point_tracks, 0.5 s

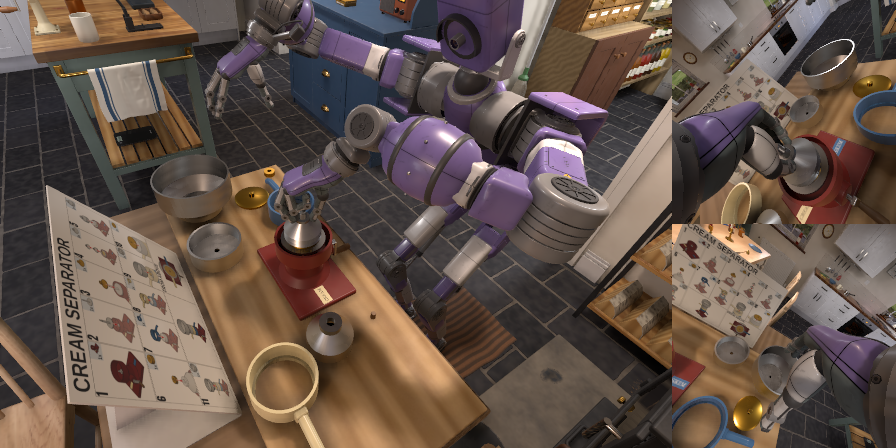R -200 -252 790, -5 73 68, -88 29 -37, 96, tips 15 -12 123, 21 106 124, 4 106 125, -13 107 122. L -65 -18 710, -9 75 65, 99 4 9, 23, tips 15 -28 125, 23 -65 125, 7 -66 125, -11 -43 56. Base. Camera 667, 4 -73 -69
0: (234.9, 48.4, 0.708)
1: (268.2, 102.4, 0.811)
2: (215.9, 111.5, 0.768)
3: (0.015, -0.012, 0.123)
4: (0.021, 0.106, 0.124)
5: (0.004, 0.106, 0.125)
6: (-0.013, 0.107, 0.122)
10: (304.0, 160.5, 0.632)
11: (312.9, 214.1, 0.712)
12: (290.8, 213.3, 0.708)
13: (0.015, -0.028, 0.125)
14: (0.023, -0.065, 0.125)
15: (0.007, -0.066, 0.125)
16: (-0.011, -0.043, 0.056)
base: (0.000, 0.000, 0.000)

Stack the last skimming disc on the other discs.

0: (234.9, 48.5, 0.708)
1: (268.2, 102.4, 0.811)
2: (215.9, 111.6, 0.769)
10: (303.8, 162.2, 0.635)
11: (315.1, 215.7, 0.715)
12: (288.9, 214.8, 0.711)
13: (0.015, -0.023, 0.125)
14: (0.023, -0.070, 0.125)
15: (0.007, -0.071, 0.125)
